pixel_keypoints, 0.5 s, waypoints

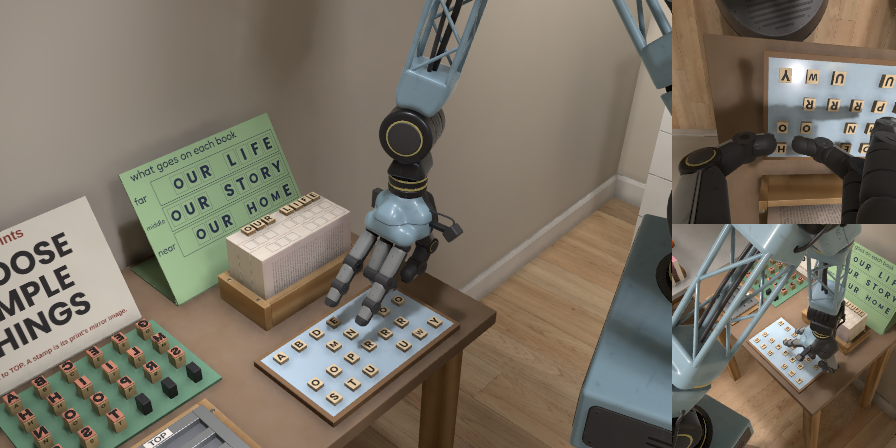R 103 98 1241, -3 86 51, -71 34 -62, 17, tips 0 -21 158, 30 119 162, 0 19 160, -30 124 157. Camera 1608, -2 -83 -56

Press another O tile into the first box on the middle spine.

R567505505569589506553604504t500501499i500502497m500500500r500499501
